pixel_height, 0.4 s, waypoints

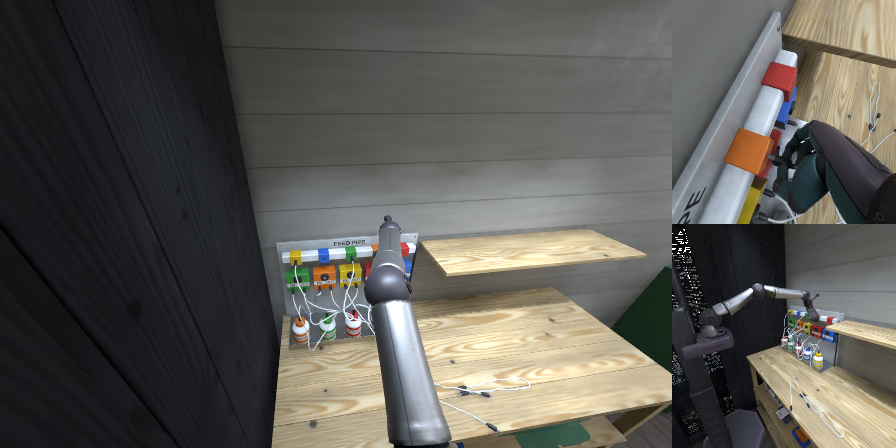R 191 619 810, -50 77 39, 86 50 11, 1, tips 18 35 106, 18 57 108, 7 45 63, -10 43 56, -22 42 51. Base. Camera 1011, 0 47 88, 100 0 0

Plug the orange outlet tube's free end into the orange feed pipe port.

R377258394499502500499t502520487i505480486m500500500r500500500l500500500 B500500500
